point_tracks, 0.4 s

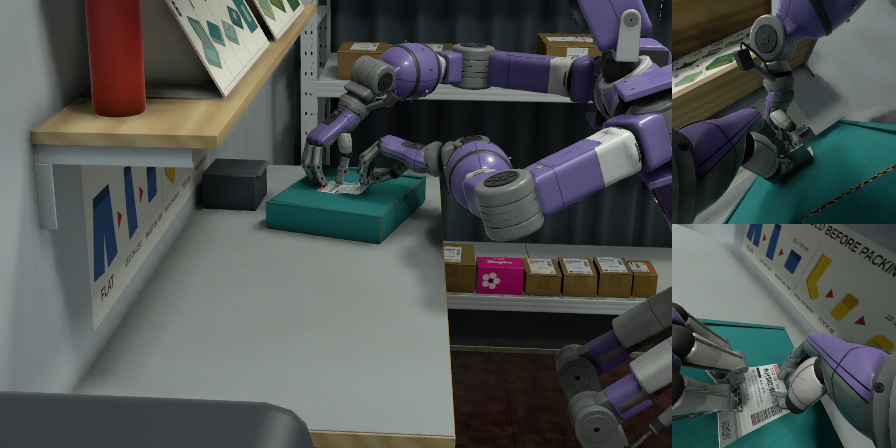R -11 -89 2045, 2 96 28, -90 14 -41, 19, tips 15 29 124, 21 62 124, 4 63 124, -13 65 122. L 64 -91 2011, -65 59 49, 66 75 -3, 0, tips 15 -42 124, 22 -52 126, 3 -52 125, -12 -46 121. Base. Camera 655, 1 -94 -33
0: (328.1, 118.5, 2.012)
1: (338.1, 177.1, 2.053)
2: (320.4, 179.4, 2.037)
3: (0.015, 0.029, 0.124)
4: (0.021, 0.062, 0.124)
5: (0.004, 0.063, 0.124)
6: (-0.013, 0.065, 0.122)
10: (409.9, 137.9, 1.952)
11: (371.4, 180.4, 2.010)
12: (364.6, 172.7, 2.011)
13: (0.015, -0.042, 0.124)
14: (0.022, -0.052, 0.126)
15: (0.003, -0.052, 0.125)
16: (-0.012, -0.046, 0.121)
base: (0.000, 0.000, 0.000)

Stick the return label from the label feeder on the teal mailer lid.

0: (320.8, 120.5, 2.020)
1: (327.8, 179.2, 2.059)
2: (316.7, 180.7, 2.049)
3: (0.017, 0.042, 0.121)
4: (0.021, 0.057, 0.124)
5: (0.004, 0.061, 0.124)
10: (409.1, 139.4, 1.952)
11: (370.8, 182.1, 2.010)
12: (364.0, 174.4, 2.011)
13: (0.015, -0.055, 0.118)
14: (0.020, -0.040, 0.120)
15: (0.004, -0.047, 0.123)
16: (-0.011, -0.043, 0.120)
